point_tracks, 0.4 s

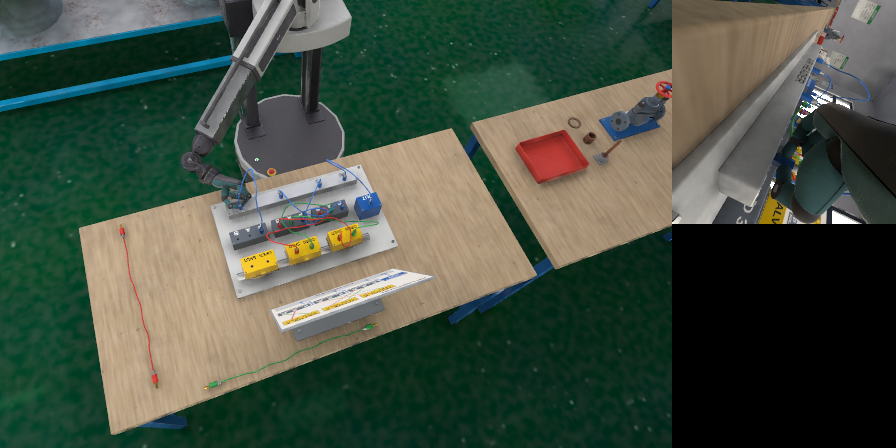R -338 -56 1574, 31 95 -4, 93 -30 23, 0, tips 14 35 106, 19 57 104, 7 33 70, -8 29 65, -17 31 57. Base. Camera 2276, 9 -43 -90
0: (229.8, 175.5, 1.579)
1: (237.3, 208.1, 1.572)
2: (242.8, 206.5, 1.576)
3: (0.014, 0.035, 0.106)
4: (0.019, 0.057, 0.104)
5: (0.007, 0.033, 0.070)
6: (-0.008, 0.029, 0.065)
7: (-0.017, 0.031, 0.057)
base: (0.000, 0.000, 0.000)

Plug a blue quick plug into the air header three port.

0: (229.6, 175.0, 1.574)
1: (237.1, 207.8, 1.566)
2: (242.6, 206.1, 1.571)
3: (0.020, 0.056, 0.091)
4: (0.023, 0.039, 0.090)
6: (-0.008, 0.029, 0.063)
7: (-0.016, 0.031, 0.057)
